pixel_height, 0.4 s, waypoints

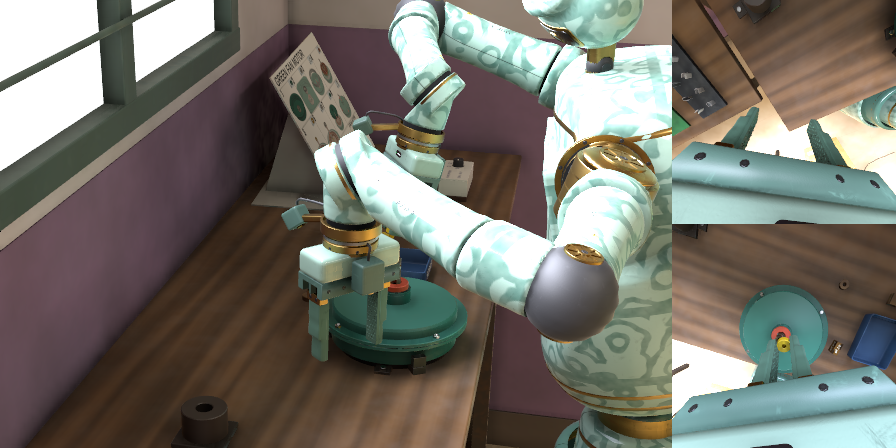R 93 613 1534, -24 97 -8, -30 0 95, 17. L 21 614 1169, -1 100 -1, 81 2 59, 68. Base. Camera 801, 0 37 93, 100 -1 0

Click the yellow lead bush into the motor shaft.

R399224192500499499492 L346339188
